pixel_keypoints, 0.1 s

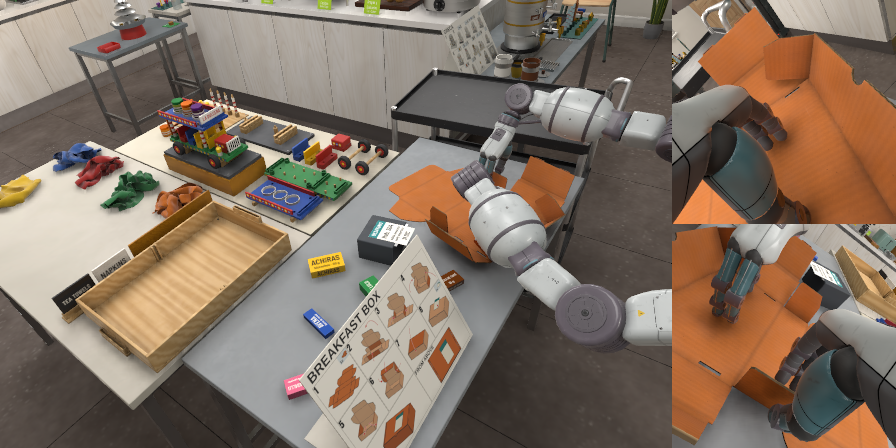R 507 -152 1499, 8 77 63, -79 43 -44, 25, tips 21 35 153, 30 80 155, 6 81 154. L 466 5 1370, 6 71 70, -78 47 -41, 86, tips 23 -7 154, 32 -114 155, 6 -113 155. Base. Camera 959, -11 -76 -64

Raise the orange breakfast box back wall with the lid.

R661381496659428494652434498t500500500i500500500m500499500 L660463504639522503664496505t498504499i498501500m500500500 B500500500
